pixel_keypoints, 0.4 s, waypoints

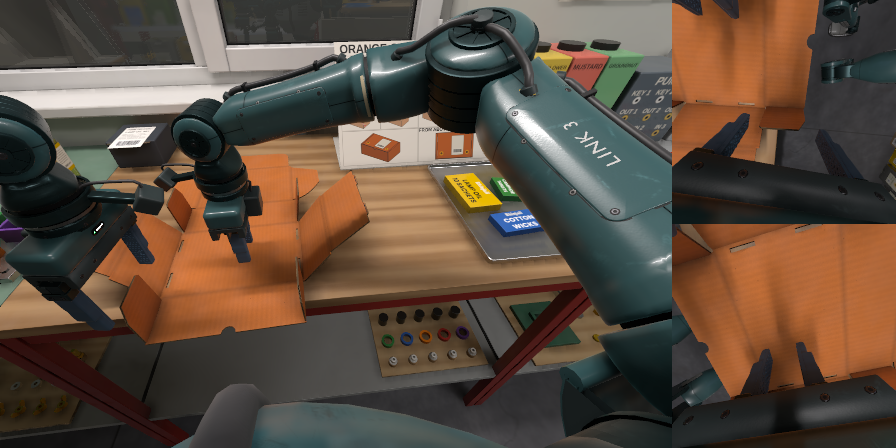R -157 38 493, 1 73 68, -14 -68 72, 34. L -281 82 381, -1 74 68, -2 68 -74, 92. Base. Camera 1209, 0 -74 -68

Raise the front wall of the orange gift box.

R393459521409558518412524517 L243503534271657530315551524 B500500500
